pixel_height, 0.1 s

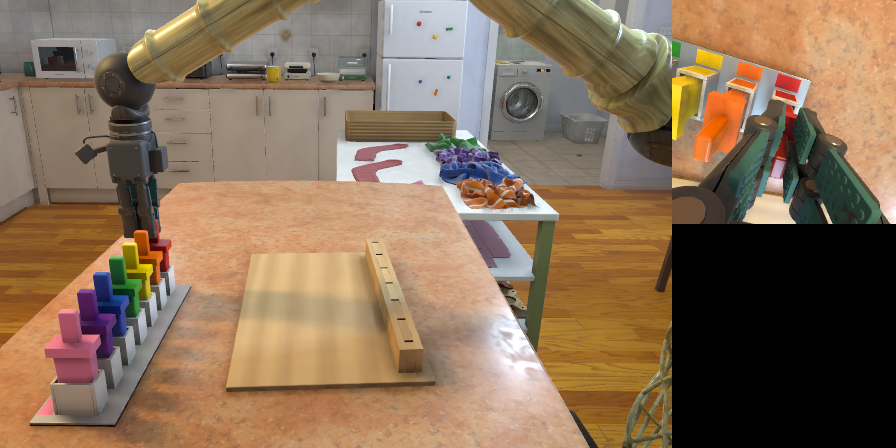R -316 328 901, 0 100 1, 0 -1 100, 11. Base. Camera 454, 0 34 94, 100 -1 0

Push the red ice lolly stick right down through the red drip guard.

R141228119500500500489
